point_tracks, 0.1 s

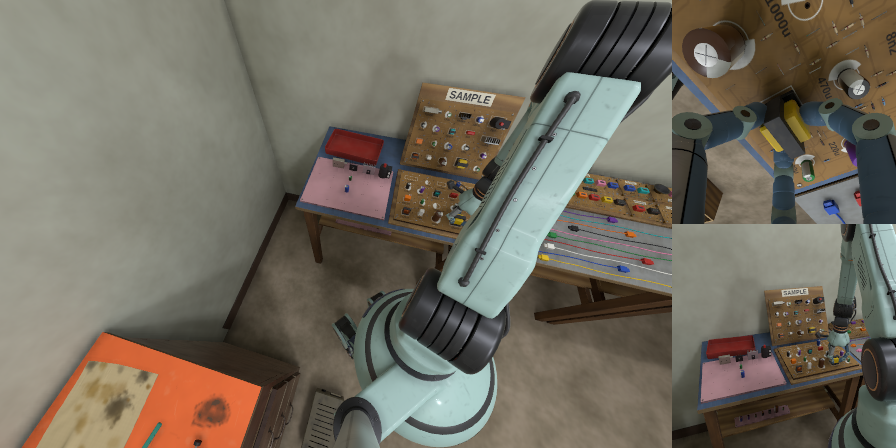R 439 -18 802, 0 48 87, 97 -22 12, 29, tips 0 -23 146, 20 11 145, -19 11 145. Base. Head -32 61. Camera 728, 0 -48 -87
0: (475.8, 198.6, 0.697)
1: (451.3, 219.5, 0.799)
2: (463.6, 216.5, 0.805)
3: (0.000, -0.023, 0.146)
4: (0.020, 0.011, 0.145)
5: (-0.019, 0.011, 0.145)
base: (0.000, 0.000, 0.000)
head: (-0.557, 1.065)

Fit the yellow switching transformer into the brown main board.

0: (475.8, 198.5, 0.697)
1: (451.5, 219.4, 0.799)
2: (463.3, 216.5, 0.805)
3: (0.000, -0.024, 0.146)
4: (0.020, 0.012, 0.145)
5: (-0.021, 0.012, 0.146)
head: (-0.557, 1.063)
